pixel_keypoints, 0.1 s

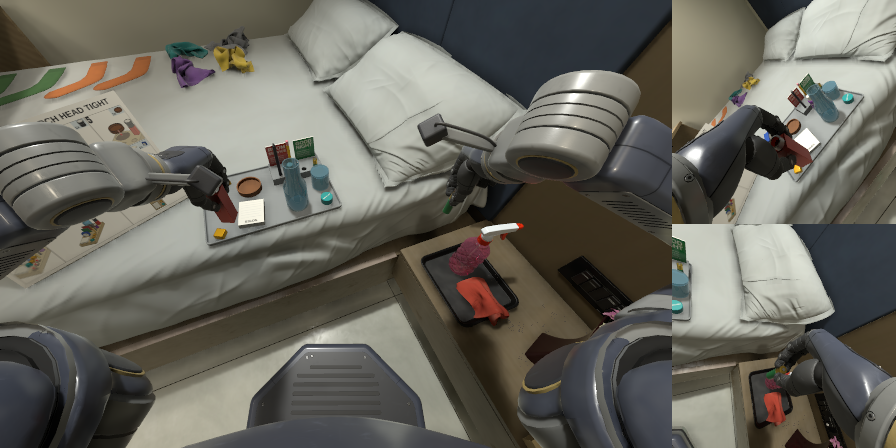R 215 -51 440, 0 58 82, 31 -78 55, 5, tips 15 37 124, 23 57 125, 6 58 125, -10 43 56, -22 42 51. L -214 -51 440, 0 43 90, -4 90 -43, 21, tips 15 -27 124, 24 -63 125, 6 -63 125, -10 -43 56, -22 -42 51. Base. Head 0 54. Camera 756, 0 -58 -82

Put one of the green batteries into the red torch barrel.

R652371497618463501618451495t500513496i499493497m500492496r500500500l500500500 L342386496379466504383447490t502480494i498511497m499508497r500500500l500500500 B473477434
